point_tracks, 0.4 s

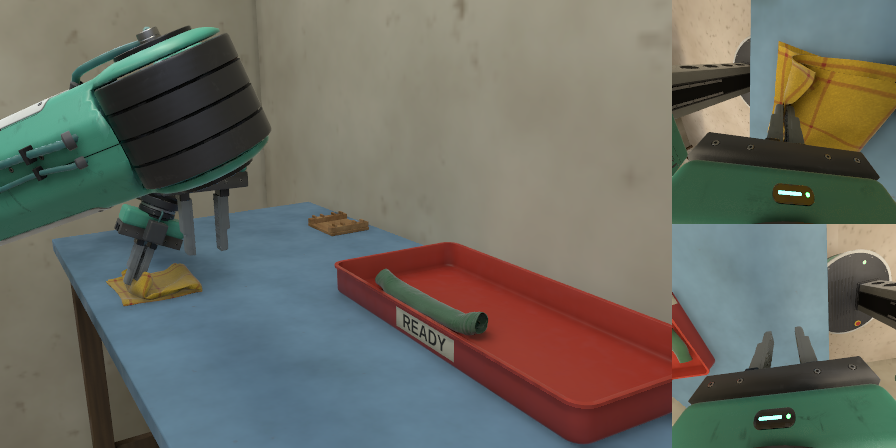R -172 25 876, 2 97 25, -89 13 -44, 32. L -359 96 1174, -34 94 4, 82 28 51, 4. Base. Camera 397, -3 -97 -25
0: (198.3, 151.5, 0.846)
1: (224.1, 239.0, 0.887)
2: (185.6, 244.7, 0.865)
10: (154.8, 213.7, 1.170)
11: (138.7, 278.8, 1.180)
12: (125.6, 275.6, 1.168)
base: (0.000, 0.000, 0.000)

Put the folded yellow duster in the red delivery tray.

0: (193.1, 160.1, 0.914)
1: (220.7, 240.6, 0.957)
2: (177.8, 247.0, 0.930)
10: (147.0, 210.5, 1.163)
11: (141.1, 278.6, 1.183)
12: (106.7, 270.1, 1.151)
